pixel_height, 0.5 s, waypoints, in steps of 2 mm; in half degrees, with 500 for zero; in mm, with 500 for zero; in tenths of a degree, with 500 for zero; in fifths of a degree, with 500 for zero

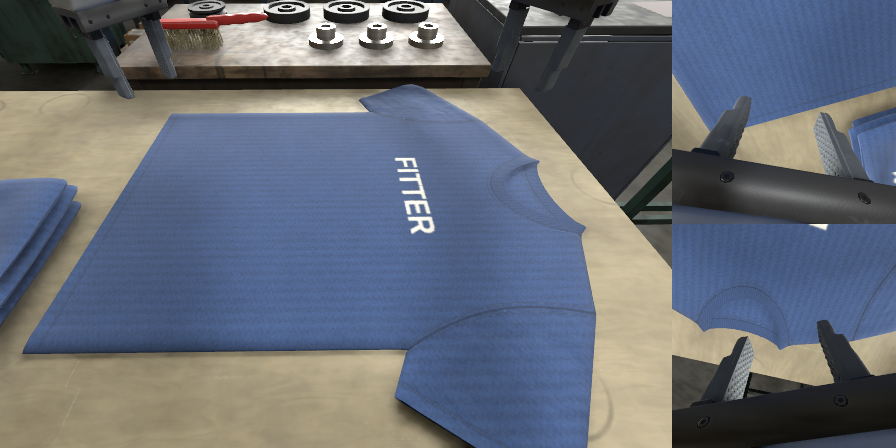R 249 182 432, 0 100 -1, -50 0 87, 61. L -262 195 441, 0 100 0, -50 0 -87, 61. Base. Head 0 49. Camera 1151, 0 75 66, 100 0 0

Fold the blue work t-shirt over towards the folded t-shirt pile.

R514093459501532500497 L147099455500469500495 B500500500
